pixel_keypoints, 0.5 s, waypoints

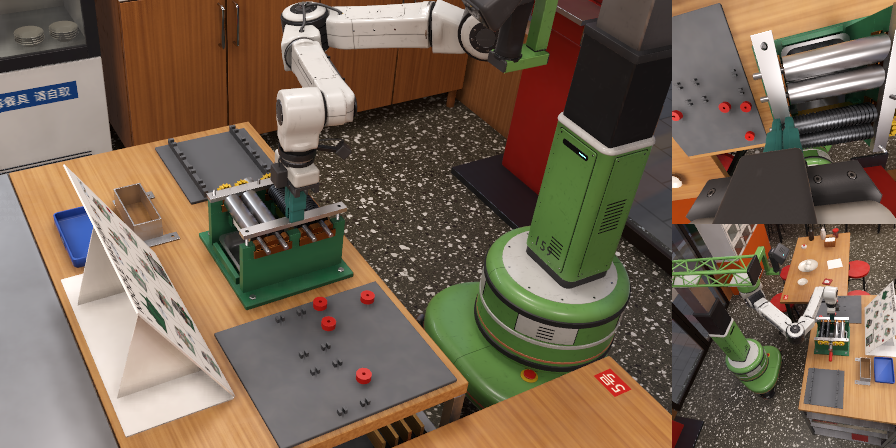R -78 -21 1592, -6 79 61, -45 -57 69, 5. Base. Camera 1953, 6 -79 -61

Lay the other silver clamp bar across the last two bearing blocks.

R460407500461489501457481499 B500500500
